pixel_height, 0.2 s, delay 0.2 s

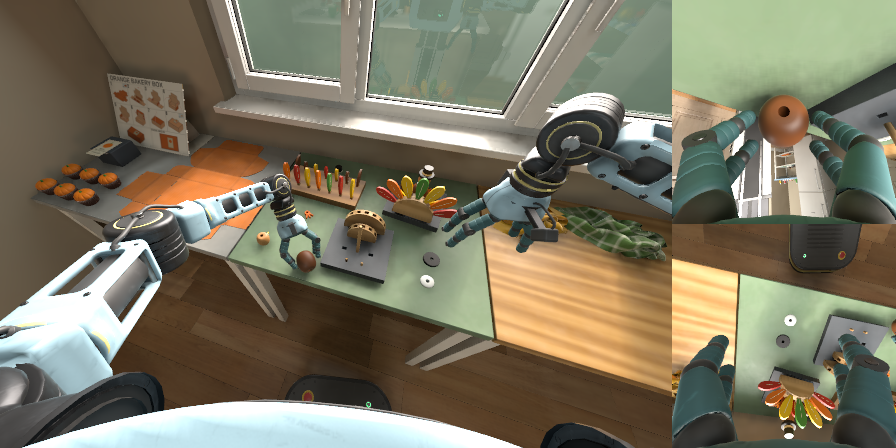R 292 361 257, 0 100 0, -100 0 9, 112, tips 19 -66 131, 19 66 131, -19 66 131, -19 -66 131. L -95 590 345, 32 80 -51, 90 -9 43, 58, tips 19 37 131, 19 -37 131, -19 -37 131, -19 38 131. Base. Camera 637, 0 78 63, 100 0 0

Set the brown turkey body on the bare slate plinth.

R483236276500500500500 L304258032501500500485t500492500i500508500m500508500r500492500
